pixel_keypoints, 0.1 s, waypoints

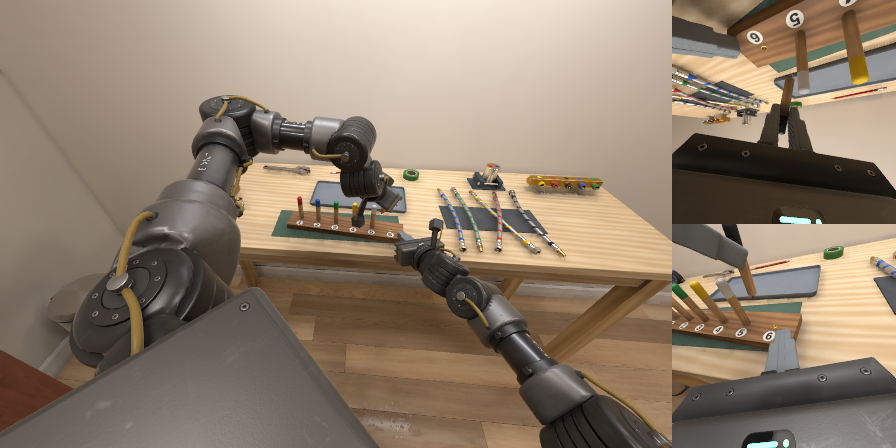R 187 34 734, -20 -35 92, 98 -13 16, 0. L 139 -70 716, 41 10 91, -71 -59 39, 13. Camera 535, 0 -76 -65

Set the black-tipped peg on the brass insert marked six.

R586548506561520506568519506 L540457498548466496557472499
